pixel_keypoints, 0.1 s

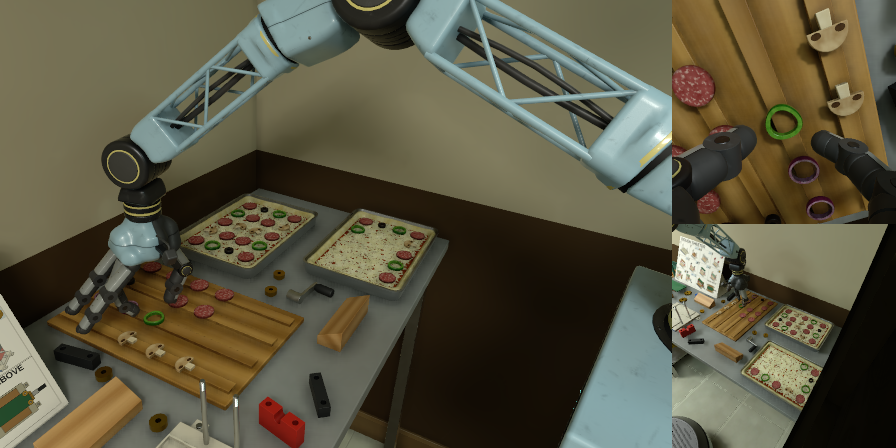R -344 141 909, -9 89 45, -76 23 -61, 46, tips 0 -36 176, 30 124 157, 0 34 178, -30 125 157. Camera 1515, 8 -88 -46

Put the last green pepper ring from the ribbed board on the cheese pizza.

R312532503332607501300622505t500500500i500500500m500500500r500499500
